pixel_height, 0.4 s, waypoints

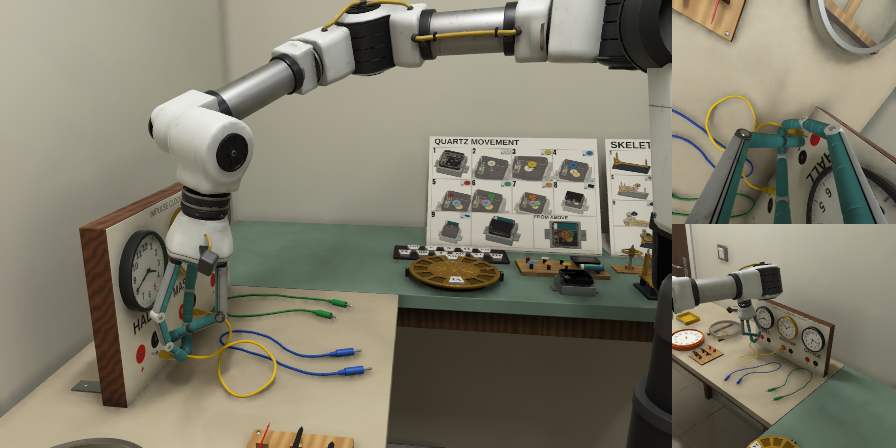R -208 370 669, -20 98 3, -96 -20 18, 14, tips 0 28 181, 5 0 199, -7 0 199. Camera 433, 0 27 96, 100 0 0

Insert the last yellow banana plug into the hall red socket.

R180351062500499500517t500500500i476496490m525498490
